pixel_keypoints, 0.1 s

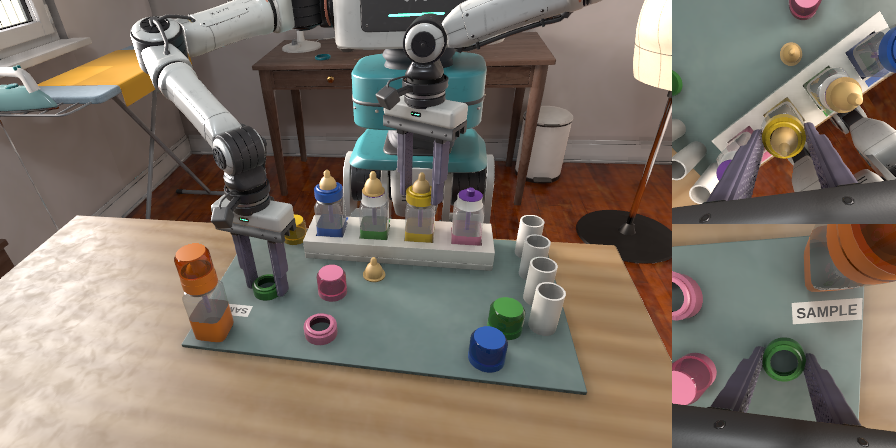R -123 106 817, 7 83 55, -91 -17 38, 52. L 152 -58 813, 7 83 56, -76 -32 57, 52. Base. Camera 558, -7 -83 -56

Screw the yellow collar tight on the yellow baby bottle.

R419504500446592502416581498 L586356501575440505593462496 B500500500
